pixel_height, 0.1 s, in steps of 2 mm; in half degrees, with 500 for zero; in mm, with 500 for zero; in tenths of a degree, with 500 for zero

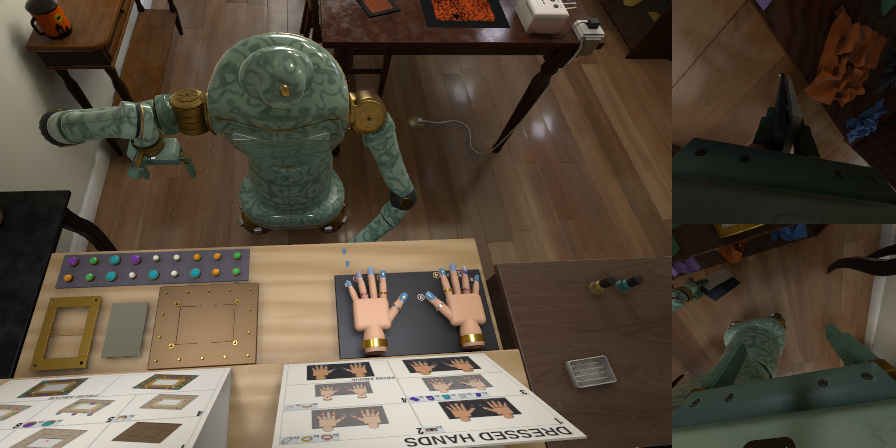R -398 852 595, 1 100 6, -100 1 -6, 110. L 43 1445 504, -31 93 -21, -70 -37 -60, 24. Base. Camera 1682, 5 88 47, 100 -5 0

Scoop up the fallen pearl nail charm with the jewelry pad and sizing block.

R169172415 L326284114500500500490 B500500500
